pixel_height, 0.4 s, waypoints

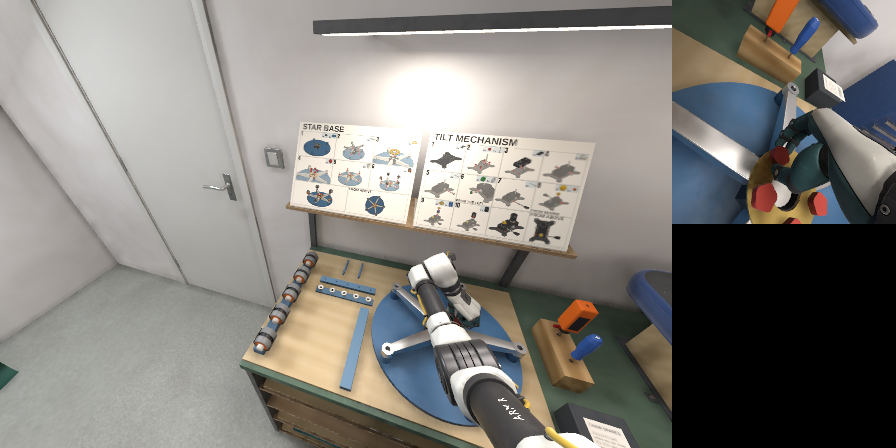R 401 704 448, 0 100 0, 84 0 -54, 20, tips 14 30 124, 24 65 125, 6 65 125, -10 43 56, -22 42 51. Base. Head -13 35. Camera 817, 0 58 81, 100 0 0

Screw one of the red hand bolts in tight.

R459319113500505500506t500497500i500503500m500503500r500500500l500500500 B500500500
